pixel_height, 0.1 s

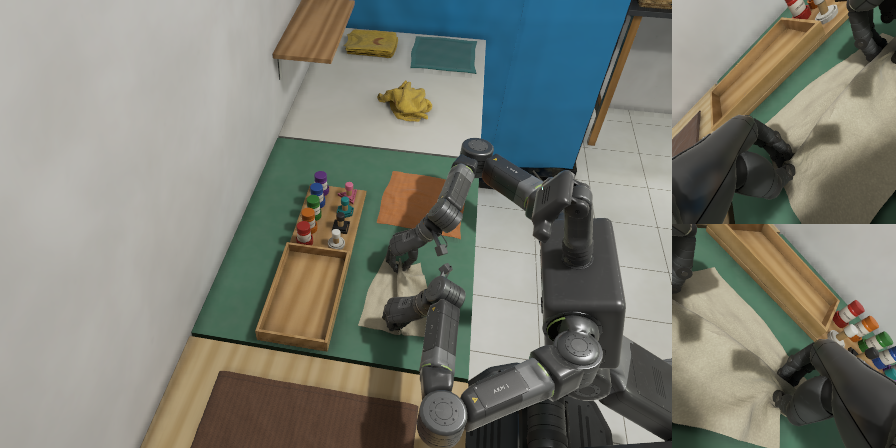R 175 1311 1126, 0 100 0, -100 0 1, 0, tips 16 41 122, 23 55 124, 6 56 125, -11 43 56, -22 41 51. L 154 1312 927, 0 100 0, 94 0 -34, 0, tips 17 -44 122, 24 -56 125, 8 -53 124, -10 -43 56, -22 -42 51. Base. Camera 1327, -1 71 71, 100 1 0

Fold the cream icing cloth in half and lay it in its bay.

R400267014500500500500t503525488i498487494m499486492r500500500l500500500 L398324014500500500500t502475487i497515494m497511494r500500500l500500500
